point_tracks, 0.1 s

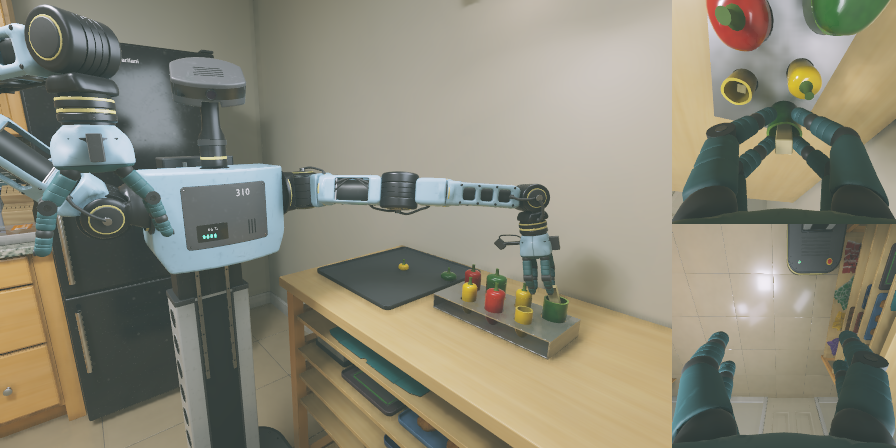R -294 11 449, 1 97 23, 80 -15 58, 112, tips 19 -66 131, 19 66 131, -19 66 131, -19 -66 131. L 502 153 851, 20 98 10, 59 -20 78, 14, tips 18 15 131, 19 -15 131, -19 -15 131, -19 16 131. Base. Camera 1330, -1 -97 -23
0: (90.5, 135.5, 0.421)
1: (41.2, 240.6, 0.411)
2: (162.6, 223.6, 0.488)
3: (0.019, -0.066, 0.131)
4: (0.019, 0.066, 0.131)
5: (-0.019, 0.066, 0.131)
6: (-0.019, -0.066, 0.131)
10: (533.7, 237.7, 0.839)
11: (541.5, 283.2, 0.864)
12: (539.7, 287.9, 0.838)
13: (0.018, 0.015, 0.131)
14: (0.019, -0.015, 0.131)
15: (-0.019, -0.015, 0.131)
16: (-0.019, 0.016, 0.131)
base: (0.000, 0.000, 0.000)

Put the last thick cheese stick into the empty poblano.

0: (90.7, 135.5, 0.421)
1: (41.4, 240.6, 0.411)
2: (162.7, 223.6, 0.488)
10: (534.7, 241.3, 0.840)
11: (542.9, 285.7, 0.870)
12: (540.4, 292.3, 0.833)
13: (0.018, 0.023, 0.131)
14: (0.019, -0.022, 0.131)
15: (-0.019, -0.009, 0.127)
16: (-0.019, 0.008, 0.127)
